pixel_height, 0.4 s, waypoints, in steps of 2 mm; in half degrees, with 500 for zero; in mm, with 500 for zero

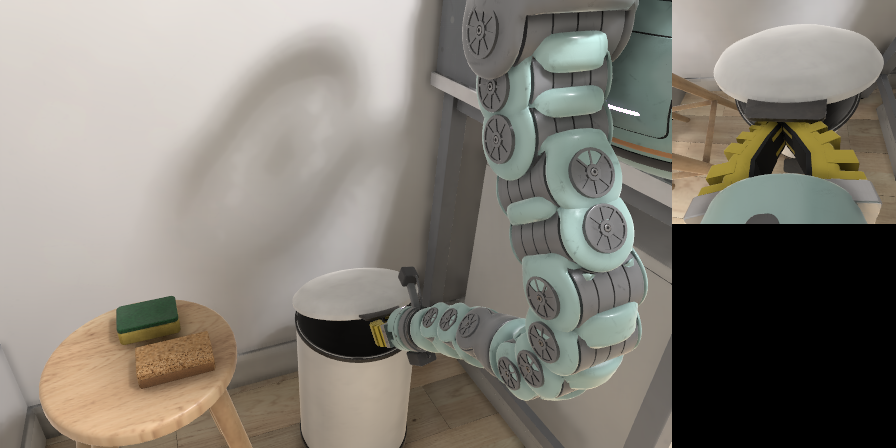R 88 613 694, -40 59 70, 86 -1 50, 0. Camera 1038, 0 50 86, 100 0 0

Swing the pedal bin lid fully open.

R375268257501497502501
